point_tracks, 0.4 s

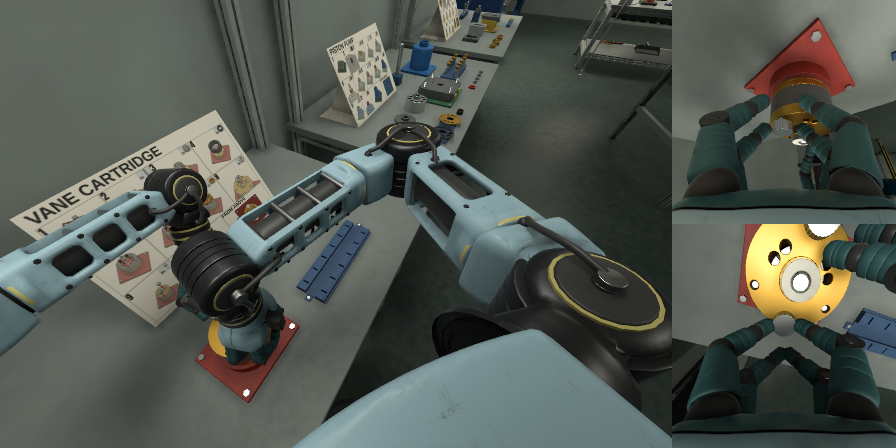R -123 193 440, 0 65 76, 20 -75 63, 17, tips 19 -16 130, 19 17 130, -19 6 130, -19 -4 131. L -219 149 491, 13 92 38, 96 -21 18, 29, tips 19 23 131, 19 -22 131, -19 -22 131, -19 23 131. Base. Camera 574, 0 -65 -76
0: (242.6, 309.4, 0.349)
1: (257.4, 349.4, 0.429)
2: (265.9, 326.6, 0.452)
3: (0.019, -0.016, 0.130)
4: (0.019, 0.017, 0.130)
5: (-0.019, 0.006, 0.130)
6: (-0.019, -0.004, 0.131)
10: (196.8, 245.9, 0.445)
11: (231.3, 299.2, 0.495)
12: (204.3, 306.0, 0.487)
13: (0.019, 0.023, 0.131)
14: (0.019, -0.022, 0.131)
15: (-0.019, -0.022, 0.131)
16: (-0.019, 0.023, 0.131)
base: (0.000, 0.000, 0.000)

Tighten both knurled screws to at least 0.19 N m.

0: (242.3, 309.2, 0.349)
1: (259.0, 344.4, 0.433)
2: (264.1, 330.8, 0.447)
3: (0.019, 0.007, 0.119)
4: (0.018, -0.019, 0.108)
5: (-0.019, -0.027, 0.105)
6: (-0.019, 0.030, 0.104)
10: (167.1, 259.4, 0.427)
11: (222.4, 296.2, 0.499)
12: (199.9, 316.6, 0.473)
15: (-0.019, -0.023, 0.131)
16: (-0.019, 0.022, 0.131)
